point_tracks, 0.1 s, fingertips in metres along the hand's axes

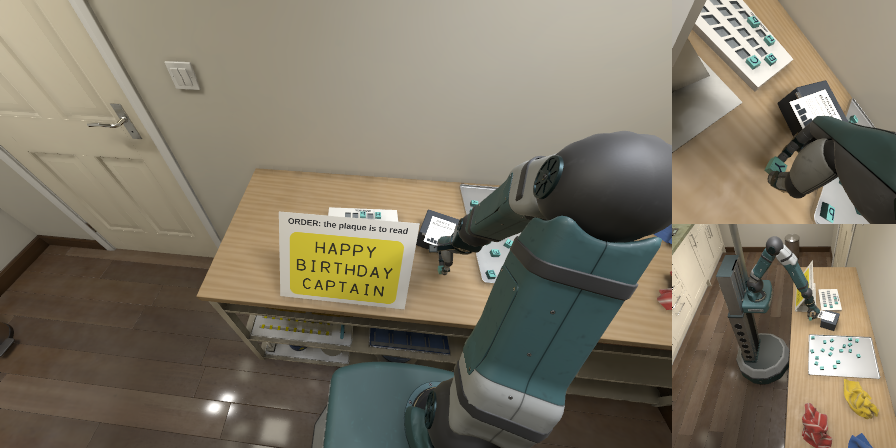R 319 129 795, 6 85 52, 11 -52 85, 6, tips 15 33 124, 16 63 125, 6 44 68. Base. Camera 747, 0 -64 -77
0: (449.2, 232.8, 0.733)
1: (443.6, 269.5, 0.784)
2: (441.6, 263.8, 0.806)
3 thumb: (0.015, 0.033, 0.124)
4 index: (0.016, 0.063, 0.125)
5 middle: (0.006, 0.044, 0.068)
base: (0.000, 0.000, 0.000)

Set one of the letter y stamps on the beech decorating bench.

0: (436.7, 231.6, 0.752)
1: (443.9, 268.6, 0.788)
2: (439.6, 265.6, 0.806)
3 thumb: (0.016, 0.041, 0.121)
4 index: (0.017, 0.055, 0.122)
5 middle: (0.006, 0.044, 0.065)
